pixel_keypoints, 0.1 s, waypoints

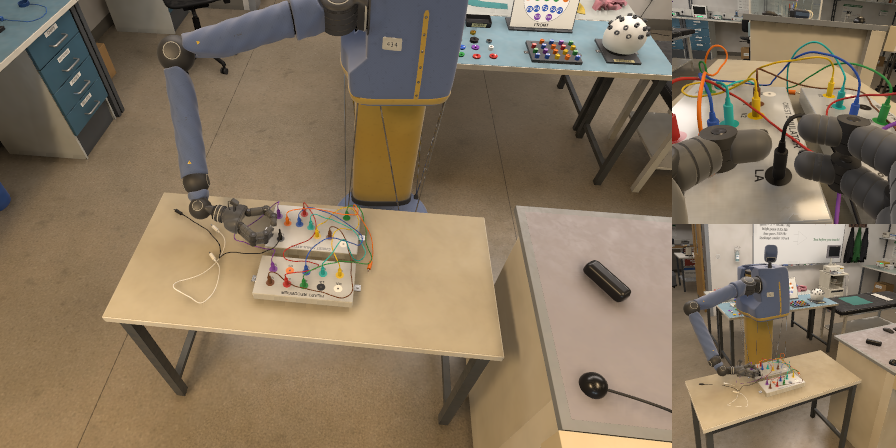R -210 15 1502, 96 26 -4, -23 74 -64, 17, tips 0 -20 158, 15 19 160, -15 19 160. Base. Camera 1249, 0 -64 -77

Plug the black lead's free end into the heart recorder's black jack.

R391472451427484467423501465t500500500i500500500m500500500 B500500500
